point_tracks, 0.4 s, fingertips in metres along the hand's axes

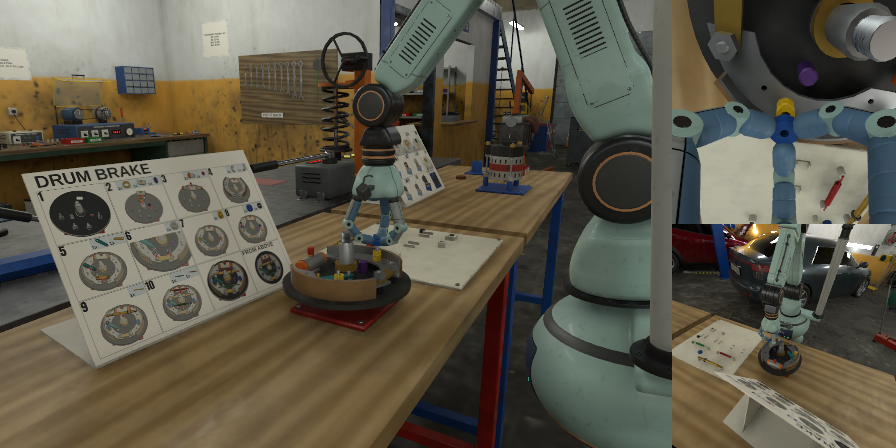R 79 37 887, 2 97 25, -63 -18 75, 16, tips 0 -16 132, 14 8 132, -13 8 131. Base. Camera 355, -1 -97 -25
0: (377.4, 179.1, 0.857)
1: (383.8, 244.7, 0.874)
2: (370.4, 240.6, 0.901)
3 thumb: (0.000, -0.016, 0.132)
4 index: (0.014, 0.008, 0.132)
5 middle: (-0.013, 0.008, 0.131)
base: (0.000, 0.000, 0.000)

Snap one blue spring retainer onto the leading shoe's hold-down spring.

0: (377.5, 180.8, 0.858)
1: (381.0, 245.5, 0.880)
2: (373.1, 243.0, 0.896)
3 thumb: (0.000, -0.008, 0.126)
4 index: (0.002, 0.001, 0.122)
5 middle: (-0.003, 0.001, 0.124)
